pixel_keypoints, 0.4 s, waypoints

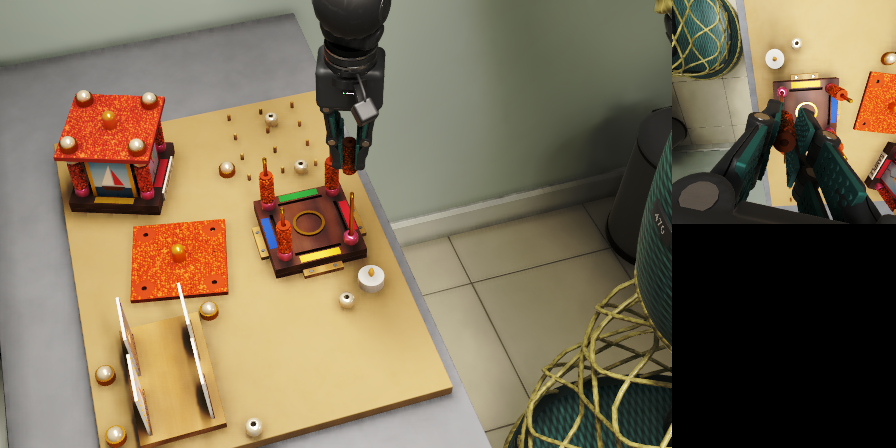R 18 -101 1188, 0 65 76, -100 -5 4, 16. Camera 1077, 0 -65 -76

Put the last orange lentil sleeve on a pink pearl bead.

R516349554526444550505443550
